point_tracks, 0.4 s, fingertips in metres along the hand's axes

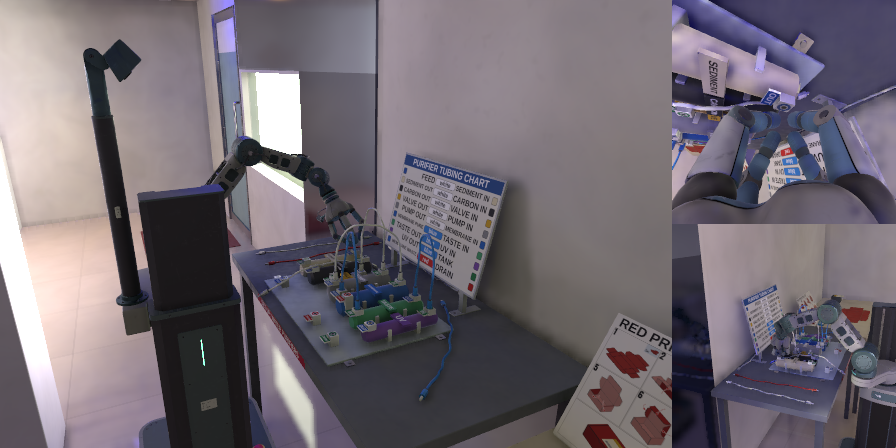R 67 55 1769, 49 86 -10, 87 -49 7, 20, tips 0 -19 157, 20 0 157, 0 20 157, -20 0 158. Base. Camera 728, -2 -95 -32
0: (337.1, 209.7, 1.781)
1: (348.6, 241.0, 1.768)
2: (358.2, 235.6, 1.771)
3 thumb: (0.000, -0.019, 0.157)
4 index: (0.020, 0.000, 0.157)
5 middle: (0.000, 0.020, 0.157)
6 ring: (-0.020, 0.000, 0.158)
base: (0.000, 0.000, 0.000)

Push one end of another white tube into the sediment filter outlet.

0: (337.3, 209.5, 1.781)
1: (350.6, 239.8, 1.768)
2: (356.7, 236.4, 1.770)
3 thumb: (0.000, -0.011, 0.157)
4 index: (0.012, 0.000, 0.157)
5 middle: (0.000, 0.012, 0.157)
6 ring: (-0.012, 0.000, 0.158)
